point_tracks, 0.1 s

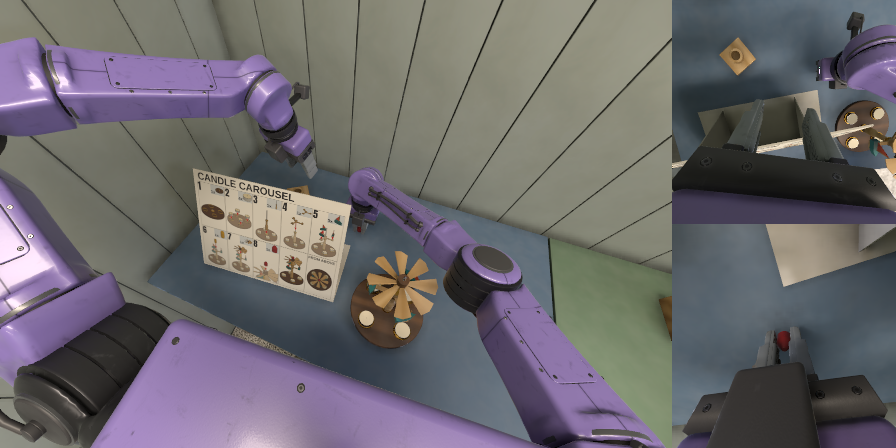R 78 12 802, 0 55 83, -92 -32 22, 17. L -80 -137 578, 18 34 92, 80 50 -34, 49. Base. Head 17 56. Camera 709, 0 -56 -83
0: (362.1, 204.1, 0.702)
1: (364.2, 228.7, 0.798)
2: (353.5, 225.0, 0.806)
10: (281.8, 129.1, 0.467)
11: (312.3, 171.0, 0.566)
12: (290.3, 158.7, 0.590)
base: (0.000, 0.000, 0.000)
head: (0.296, 0.977)

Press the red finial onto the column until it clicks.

0: (367.8, 192.8, 0.646)
1: (366.6, 220.0, 0.744)
2: (360.3, 217.9, 0.748)
10: (282.0, 129.2, 0.467)
11: (312.5, 171.1, 0.566)
12: (290.4, 158.7, 0.589)
head: (0.297, 0.977)
